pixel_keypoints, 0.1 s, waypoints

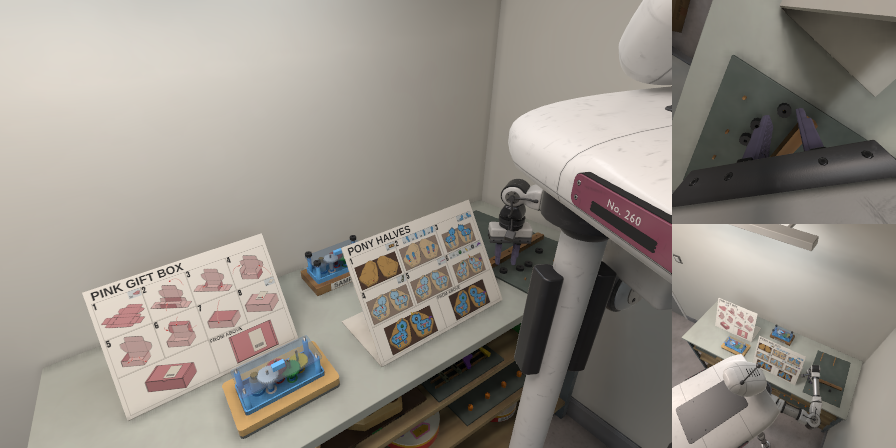R 517 110 1141, 8 88 47, -98 -2 21, 34. Base. Camera 730, -9 -88 -46

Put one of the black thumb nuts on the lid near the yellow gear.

R671512513676563512657562512 B500500500
